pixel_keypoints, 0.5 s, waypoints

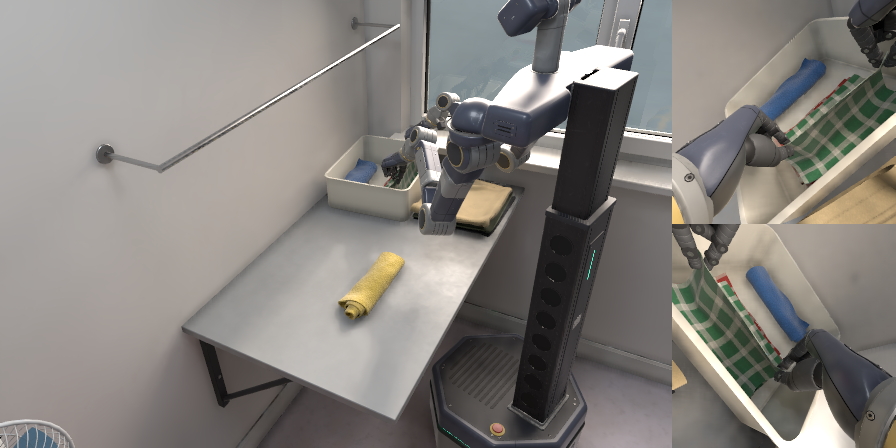R 301 -261 2034, 9 77 63, -99 1 13, 0, tips 15 39 125, 17 53 126, 6 45 63, -10 43 56, -22 41 51. L 211 -154 1881, 8 78 62, 78 34 -53, 0, tips 16 -41 125, 17 -54 126, 7 -45 63, -10 -43 56, -22 -42 51. Base. Camera 1808, -7 -83 -56

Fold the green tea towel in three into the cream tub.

R565366518573405515565407517t501513495i502488495m500500500r500500500l501500500 L545399523552444517547443518t501486494i502516494m500500500r500500500l500500500 B500500500
